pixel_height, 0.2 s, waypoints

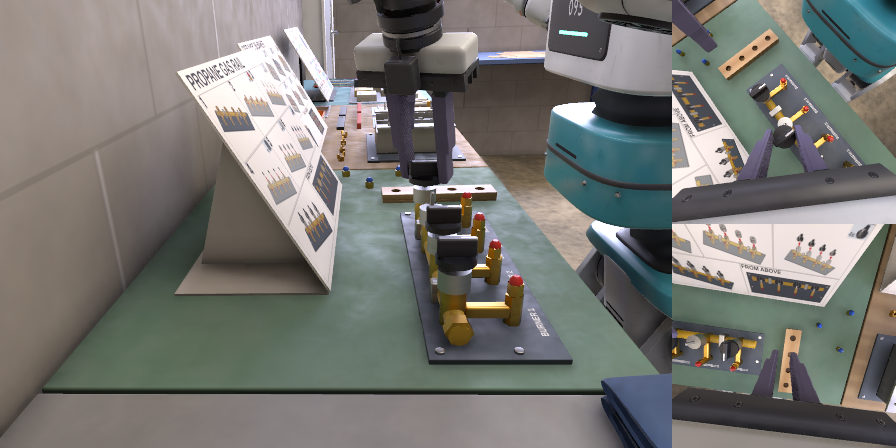R 111 169 873, 0 100 0, 4 0 100, 21. L 109 187 643, 16 95 26, 85 0 -53, 40. Base. Camera 316, -1 37 93, 100 3 0

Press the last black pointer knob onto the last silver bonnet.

R405119147500500500499 L431171121500500500490 B500500500
